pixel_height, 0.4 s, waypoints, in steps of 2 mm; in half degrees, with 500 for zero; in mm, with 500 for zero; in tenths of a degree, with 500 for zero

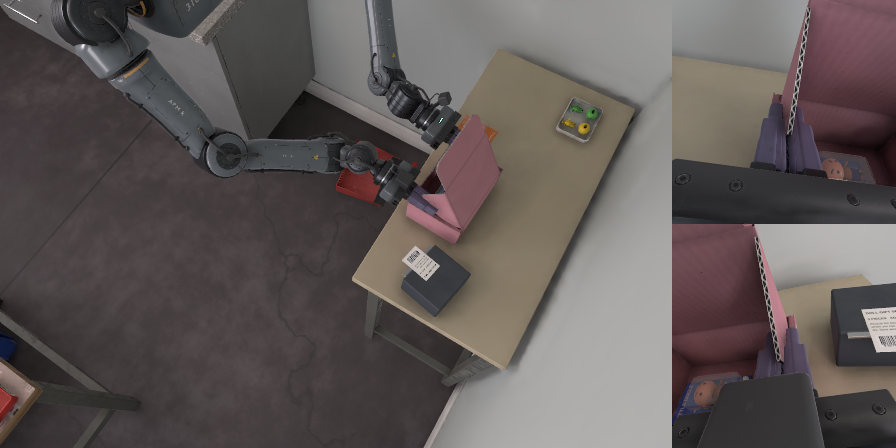R 190 1145 498, 81 22 -54, -56 0 -83, 6. L 297 1144 649, 80 22 -56, -58 0 -82, 6. Base. Camera 2040, -3 93 37, 100 4 0

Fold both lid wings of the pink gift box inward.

R431207445495496496494 L471149446498504493494 B500500500
